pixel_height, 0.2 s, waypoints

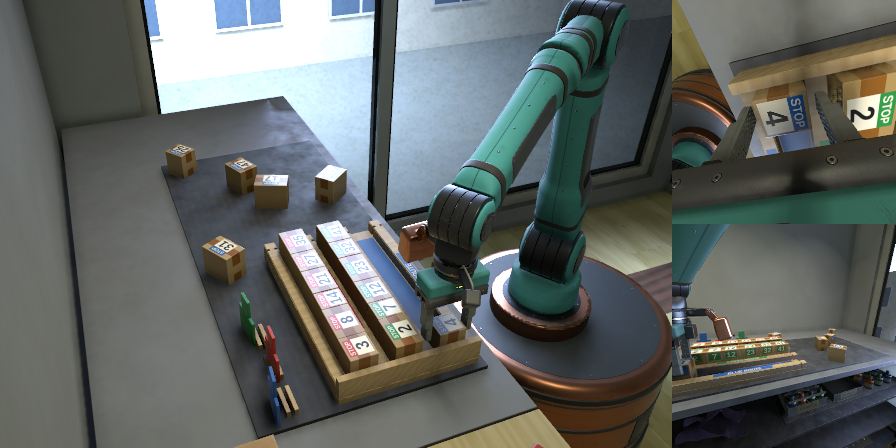R 192 773 828, 0 100 0, -93 0 -37, 66. Camera 852, 0 56 83, 100 0 0

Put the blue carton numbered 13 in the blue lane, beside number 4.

R445311105500500500500
